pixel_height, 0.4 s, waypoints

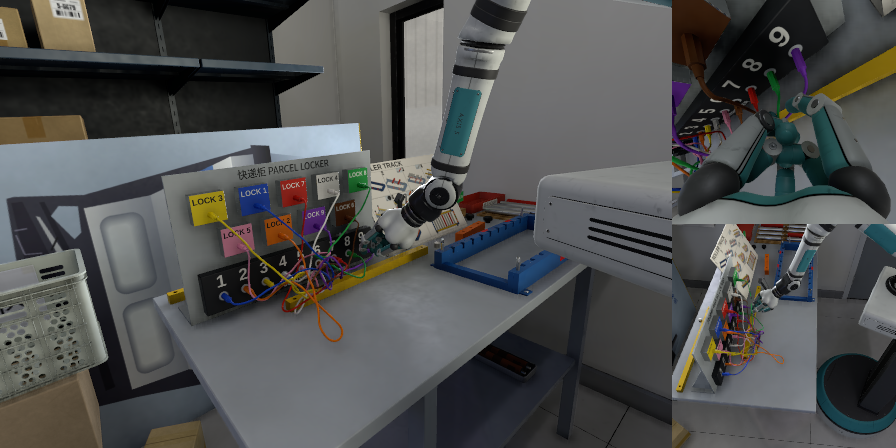R 69 309 838, -59 67 45, 37 72 -58, 26, tips 0 17 122, 16 -5 146, -15 -21 74, 13 -15 97, -16 -5 147. Base. Camera 386, -2 27 96, 100 7 0

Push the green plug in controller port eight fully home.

R363253065500500500507t500511480i501501500m502502515r500498496l500501500
